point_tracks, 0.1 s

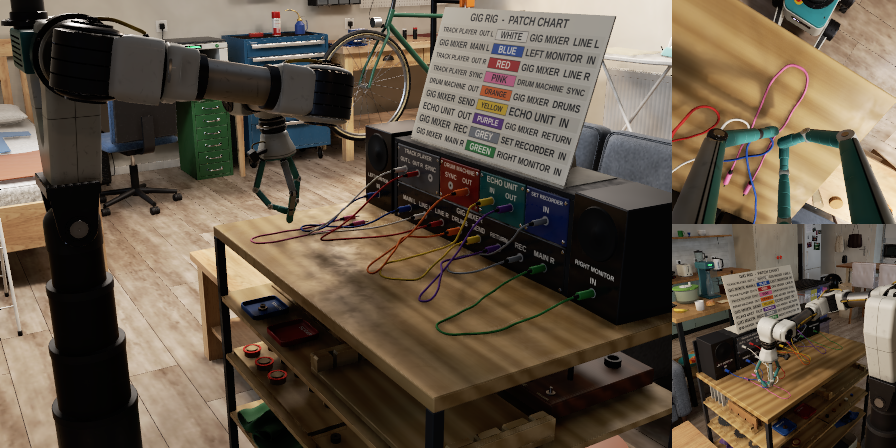R -113 -16 1769, 12 93 35, -46 -26 85, 8, tips 0 -15 197, -3 -2 178, -10 6 195. Base. Camera 569, -2 -95 -31
0: (278.0, 166.0, 1.728)
1: (287.9, 217.7, 1.757)
2: (283.0, 214.6, 1.781)
3: (0.000, -0.015, 0.197)
4: (-0.003, -0.002, 0.178)
5: (-0.010, 0.006, 0.195)
base: (0.000, 0.000, 0.000)

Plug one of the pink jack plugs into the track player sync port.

0: (278.6, 174.5, 1.734)
1: (288.9, 226.2, 1.762)
2: (283.2, 222.5, 1.789)
3: (0.000, -0.019, 0.199)
4: (0.000, 0.000, 0.183)
5: (-0.015, 0.009, 0.198)
